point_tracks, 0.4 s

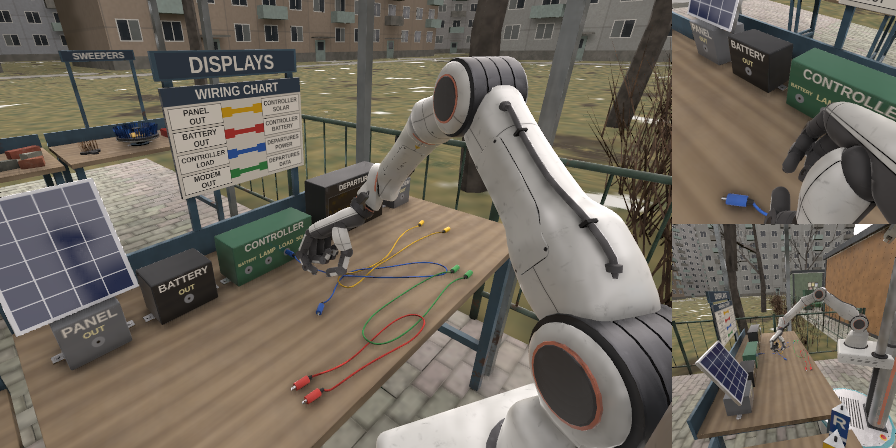R -37 136 923, -11 99 0, -91 -10 39, 10, tips 25 44 154, 25 89 156, 9 62 105, -14 57 94, -30 56 85. Base. Camera 594, -1 -90 -44
0: (325.9, 229.4, 0.923)
1: (326.0, 276.4, 0.917)
2: (315.7, 274.5, 0.929)
3: (0.025, 0.044, 0.154)
4: (0.025, 0.089, 0.156)
5: (0.009, 0.062, 0.105)
6: (-0.014, 0.057, 0.094)
7: (-0.030, 0.056, 0.085)
base: (0.000, 0.000, 0.000)

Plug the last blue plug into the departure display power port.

0: (327.9, 237.1, 0.913)
1: (329.7, 284.2, 0.913)
2: (318.5, 282.8, 0.919)
3: (0.024, 0.045, 0.154)
5: (0.008, 0.062, 0.105)
7: (-0.030, 0.055, 0.084)
